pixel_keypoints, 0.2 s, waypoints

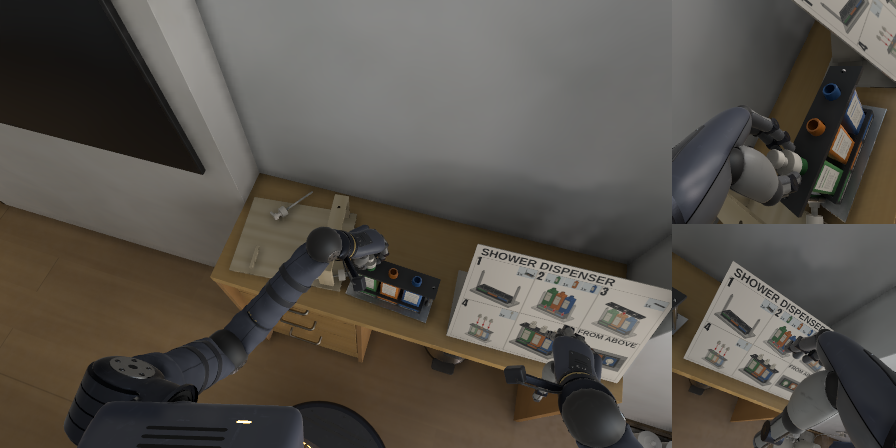R 384 257 804, 5 46 89, 42 -81 40, 96, tips 15 -12 123, 21 106 124, 4 106 125, -13 107 122, -28 104 102. L 85 91 1075, 7 46 89, -85 49 -19, 23, tips 15 -26 124, 23 -63 125, 6 -65 125, -10 -43 56, -22 -42 51. Base. Camera 1995, -6 -46 -89

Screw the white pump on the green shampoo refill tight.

R733686501699751501713663501 L534523502528559503538549501t501485497i499506498m500507498r500501500l500500500 B500500500
